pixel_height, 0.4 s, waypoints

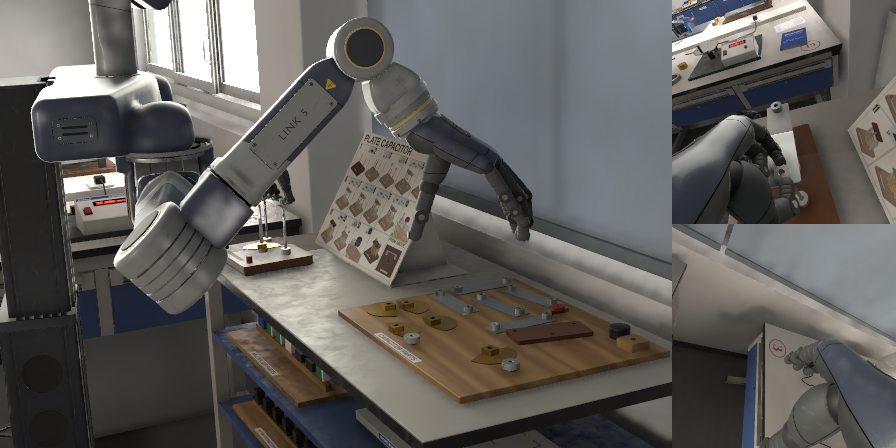R 135 292 1131, 0 100 0, 100 0 -4, 96, tips 15 -12 123, 21 106 124, 4 106 125, -13 107 122, -28 104 102. L -143 510 2273, 27 94 19, 59 0 -80, 5, tips 17 -32 107, 18 -60 109, 6 -45 65, -10 -43 57, -21 -42 52. Base. Camera 651, -1 24 97, 100 5 0

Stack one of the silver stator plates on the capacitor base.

R466228359t500500500 L283206134500496498495t500497498i501505497m500500500r500500500l500500499 B500500500
